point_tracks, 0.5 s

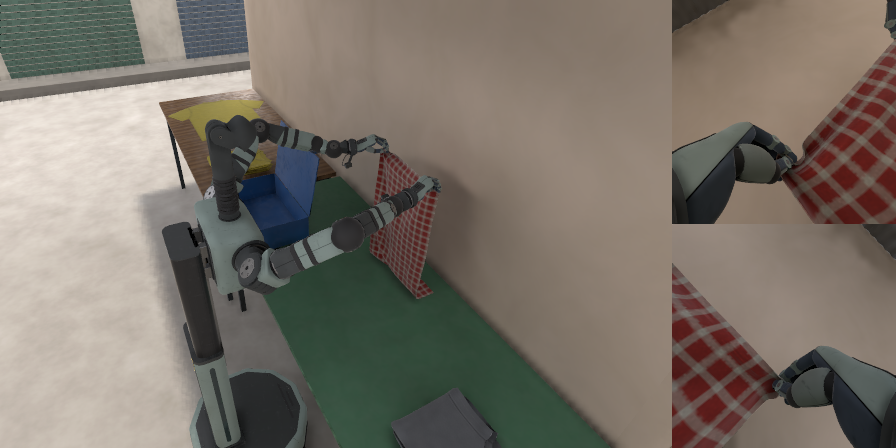R 330 -120 1478, 68 13 72, 43 -87 -25, 0, tips 14 44 101, 14 49 106, 3 43 104, -10 41 102. L 192 -282 1698, 84 38 39, -54 70 46, 0, tips 11 -45 101, 18 -45 105, 2 -47 105, -11 -41 102. Base. Camera 1330, 2 -80 -59
0: (412.7, 180.4, 1.392)
1: (430.8, 190.3, 1.481)
2: (433.7, 185.0, 1.476)
3: (0.014, 0.044, 0.101)
4: (0.014, 0.049, 0.106)
5: (0.003, 0.043, 0.104)
6: (-0.010, 0.041, 0.102)
10: (359.2, 136.3, 1.651)
11: (382.8, 152.5, 1.703)
12: (385.8, 148.5, 1.694)
13: (0.011, -0.045, 0.101)
14: (0.018, -0.045, 0.105)
15: (0.002, -0.047, 0.105)
16: (-0.011, -0.041, 0.102)
base: (0.000, 0.000, 0.000)

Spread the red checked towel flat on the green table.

0: (424.4, 165.1, 1.381)
1: (445.2, 172.1, 1.463)
2: (447.8, 166.7, 1.456)
3: (0.016, 0.061, 0.091)
4: (0.017, 0.029, 0.097)
5: (0.003, 0.039, 0.101)
10: (369.0, 123.7, 1.636)
11: (394.6, 136.4, 1.686)
12: (397.2, 131.9, 1.676)
13: (0.016, -0.062, 0.091)
14: (0.017, -0.029, 0.097)
15: (0.004, -0.040, 0.101)
